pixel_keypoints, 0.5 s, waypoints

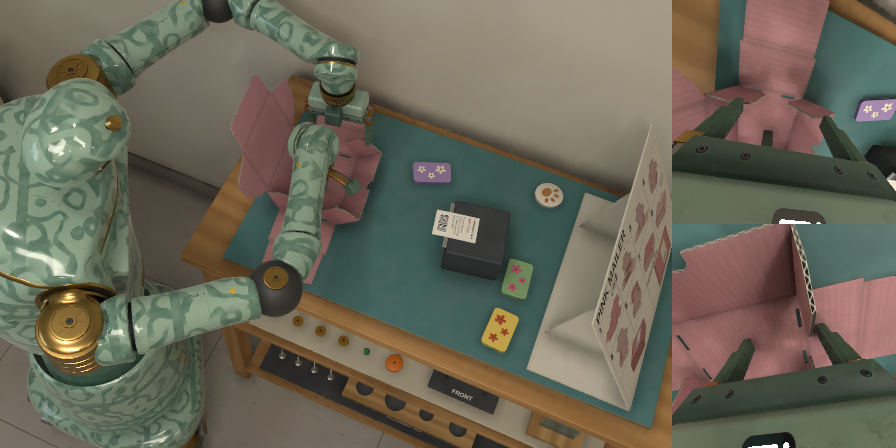R -42 -41 1547, -1 49 87, -28 84 -47, 88. L 9 -189 1552, 4 50 87, 96 23 -18, 107. Base. Camera 1358, 1 -49 -87

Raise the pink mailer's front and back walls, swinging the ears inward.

R479426506487440507471508505 L496310511523374511476359509 B500500500
